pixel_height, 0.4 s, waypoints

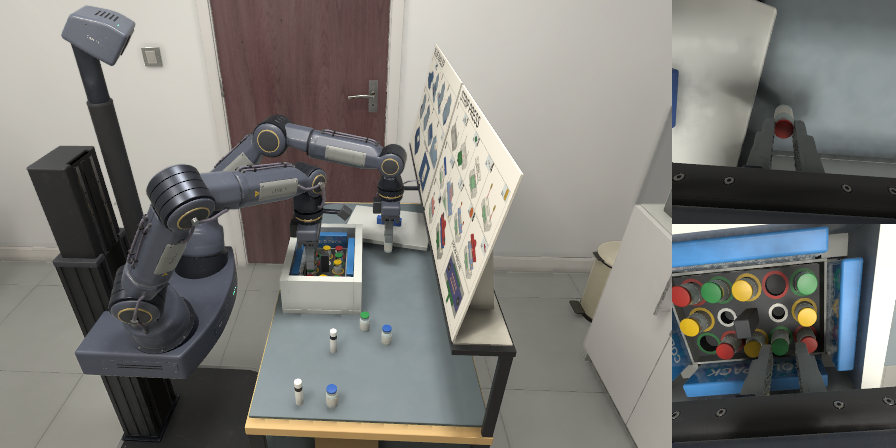R -73 674 926, 0 100 -1, -6 -1 -100, 23. L 133 694 1066, 0 100 0, -6 0 -100, 18. Base. Camera 774, -1 52 85, 100 2 0

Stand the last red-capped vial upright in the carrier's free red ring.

R327260144500500500500 L376217159500500500482 B500500500
